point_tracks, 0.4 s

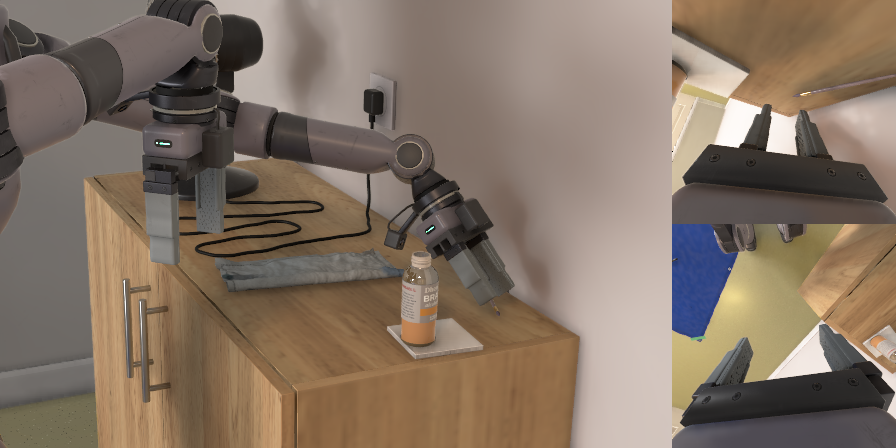R -151 12 1146, -2 95 31, 32 -29 90, 94. L 210 87 1497, 51 84 -17, 63 -23 74, 36. Camera 584, 2 -95 -31
0: (184.5, 119.4, 1.109)
1: (161.6, 251.6, 1.094)
2: (211.0, 218.5, 1.197)
10: (444.5, 212.5, 1.518)
11: (502.9, 282.1, 1.518)
12: (481.1, 293.5, 1.477)

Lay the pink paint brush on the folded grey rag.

0: (184.4, 119.5, 1.109)
1: (161.6, 251.7, 1.095)
2: (211.0, 218.6, 1.197)
10: (428.2, 197.8, 1.546)
11: (490.9, 259.6, 1.559)
12: (474.3, 272.9, 1.508)
